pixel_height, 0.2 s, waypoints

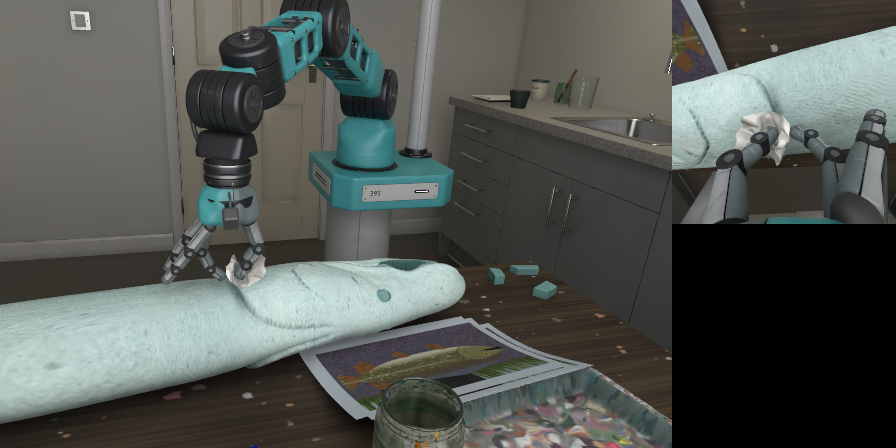R -131 315 644, -1 100 -1, -96 -1 -28, 10, tips 0 -13 122, 19 81 113, 0 12 123, -19 79 114. Camera 455, 2 35 94, 100 -5 0

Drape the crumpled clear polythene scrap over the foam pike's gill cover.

R229266145500500500515t500493500i500503498m500507500r500507494
